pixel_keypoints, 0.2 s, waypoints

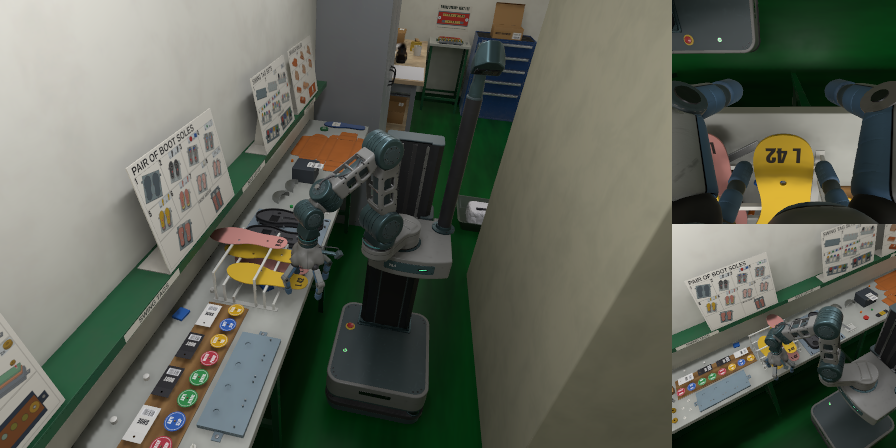R -94 189 1351, -6 83 56, -83 27 -49, 113, tips 0 -67 157, 67 0 157, 0 65 157, -66 0 157. Base. Camera 1855, 5 -82 -56

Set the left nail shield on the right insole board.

R470542500489574502450597498t500500500i501500500m500502500r500500500 B500500500
